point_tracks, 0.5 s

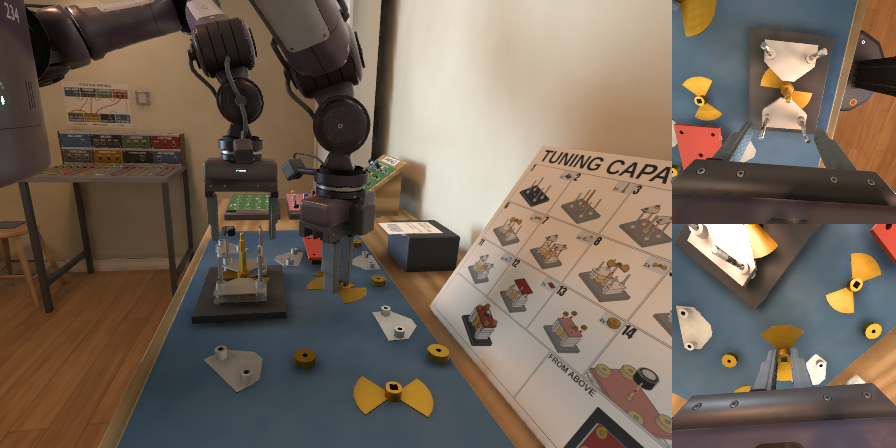R 1 77 512, -4 96 29, 57 -22 80, 17. L -155 13 619, -4 96 28, -98 1 -19, 82. Base. Camera 1148, 4 -96 -29
0: (339.3, 194.2, 0.477)
1: (328.1, 283.4, 0.497)
2: (343.0, 274.5, 0.526)
10: (240.8, 159.0, 0.585)
11: (211.3, 231.4, 0.609)
12: (273.8, 230.4, 0.628)
base: (0.000, 0.000, 0.000)

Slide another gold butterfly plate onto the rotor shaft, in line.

0: (294.7, 142.3, 0.488)
1: (286.1, 231.4, 0.509)
2: (301.4, 226.1, 0.535)
10: (235.1, 138.0, 0.618)
11: (208.1, 206.1, 0.653)
12: (267.2, 208.7, 0.651)
